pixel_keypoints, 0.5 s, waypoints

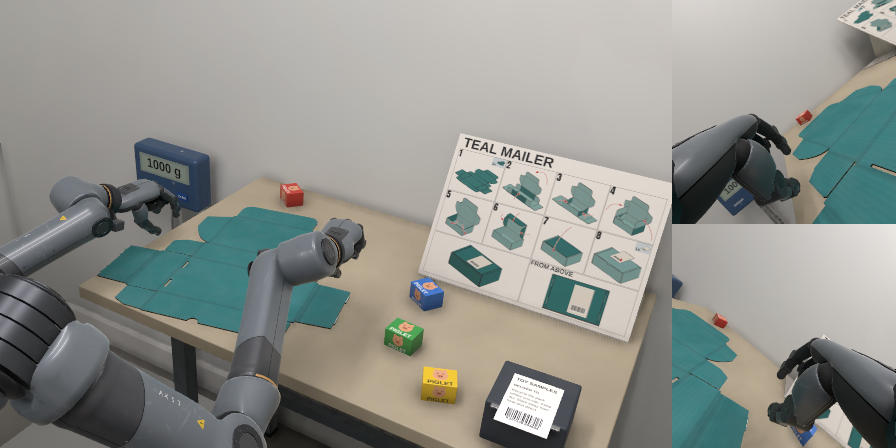R 10 64 1330, 16 52 84, 35 -82 45, 21, tips 17 20 123, 26 72 125, 6 44 75, -13 41 66. L -364 -9 1539, 28 57 77, -55 75 -35, 21, tips 17 -21 124, 26 -72 125, 6 -44 75, -13 -40 67. Base. Camera 801, 5 -88 -48

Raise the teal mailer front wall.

R492490568498556561505530561t500500500i500500500m500500501r500500500 L301442500321505499335479501t500500500i500500500m500500500r500500500 B500500500
